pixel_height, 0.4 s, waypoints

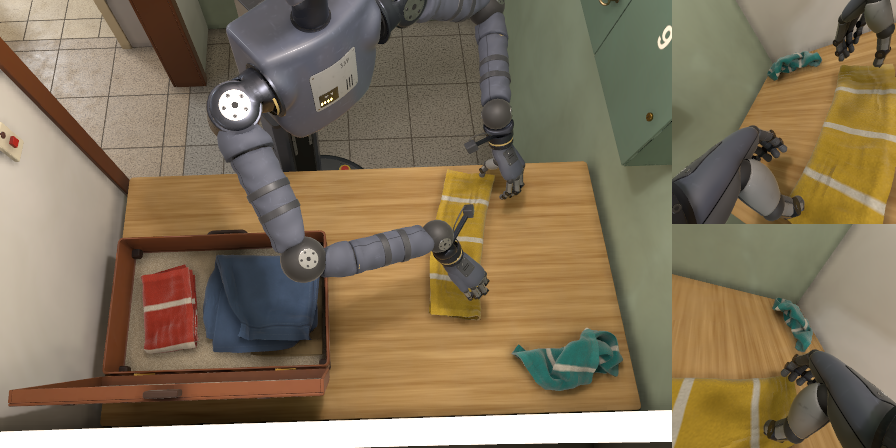R 304 1295 345, 6 99 8, 77 1 -64, 65, tips 15 6 125, 21 86 125, 4 87 125, -13 88 122, -27 89 109. L 402 1296 600, -12 99 -4, -65 -5 76, 65, tips 15 -7 124, 21 -87 125, 4 -86 125, -12 -87 122, -27 -89 109. Base. Camera 1402, -2 94 35, 100 2 0

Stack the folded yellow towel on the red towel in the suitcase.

R454251108504544489500t500500500i500499501m500500500r500500500l500499500 L487202107491553506499t500500500i500500500m500500500r500500500l500500500 B500500500
